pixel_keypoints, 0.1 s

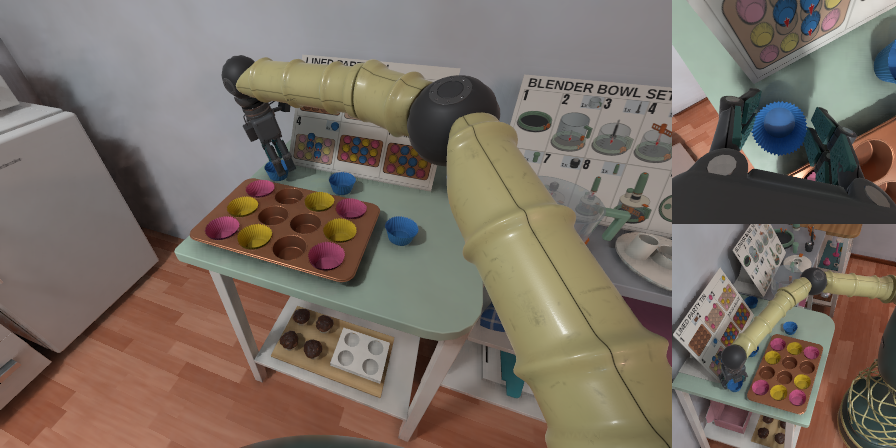R -152 -173 833, 23 65 72, 43 60 -67, 67. Head 9 41. Camera 1265, 0 -75 -66

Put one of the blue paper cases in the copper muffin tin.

R427347500440396497449415503
